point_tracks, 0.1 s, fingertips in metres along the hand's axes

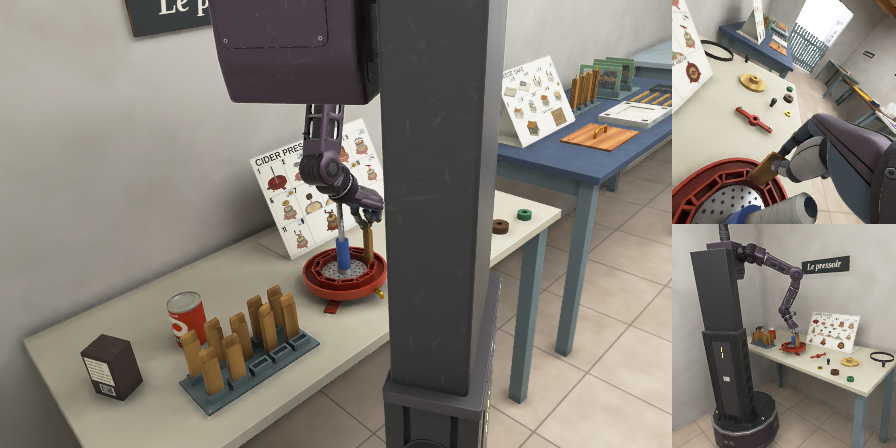R 65 0 1139, 6 79 61, 92 -27 27, 0, tips 13 33 105, 14 47 105, 5 36 58, -8 35 51, -18 33 47. Base. Camera 670, -8 -88 -47
0: (363.8, 176.4, 1.065)
1: (360.7, 224.3, 1.136)
2: (369.1, 221.8, 1.141)
3 thumb: (0.013, 0.033, 0.105)
4 index: (0.014, 0.047, 0.105)
5 middle: (0.005, 0.036, 0.058)
6 ring: (-0.008, 0.035, 0.051)
7 little: (-0.018, 0.033, 0.047)
base: (0.000, 0.000, 0.000)

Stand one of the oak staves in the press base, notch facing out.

0: (364.0, 179.8, 1.068)
1: (361.0, 227.3, 1.139)
2: (369.4, 224.8, 1.145)
3 thumb: (0.014, 0.037, 0.104)
4 index: (0.014, 0.044, 0.104)
